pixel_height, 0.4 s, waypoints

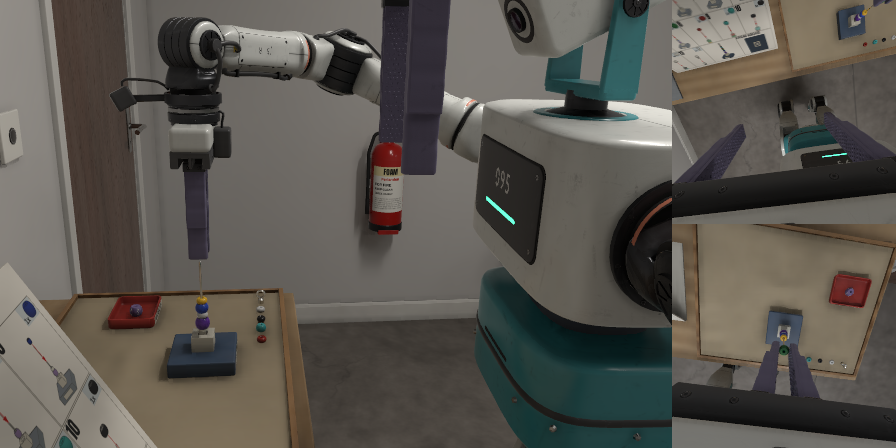R -176 273 771, -1 100 0, -12 0 99, 16. L 58 83 505, 0 100 0, -5 0 100, 128. Base. Camera 453, 1 29 96, 100 -2 0

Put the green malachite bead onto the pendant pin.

R198252172500500500497 B500500500
